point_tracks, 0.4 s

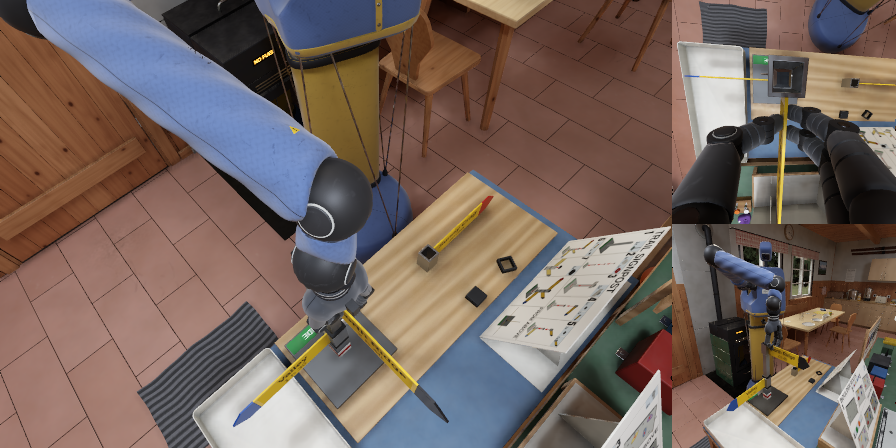R 10 151 752, 9 40 91, 74 -64 21, 0, tips 0 -10 176, 15 10 178, -15 10 178. Base. Camera 1922, -10 -52 -85
0: (334.1, 289.8, 0.643)
1: (336.3, 310.6, 0.750)
2: (344.5, 303.0, 0.754)
3: (0.000, -0.010, 0.176)
4: (0.015, 0.010, 0.178)
5: (-0.015, 0.010, 0.178)
base: (0.000, 0.000, 0.000)

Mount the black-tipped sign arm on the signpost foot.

0: (337.5, 301.6, 0.691)
1: (339.2, 320.2, 0.797)
2: (346.9, 313.0, 0.802)
3: (0.000, 0.015, 0.161)
4: (0.015, -0.011, 0.167)
5: (-0.015, -0.012, 0.167)
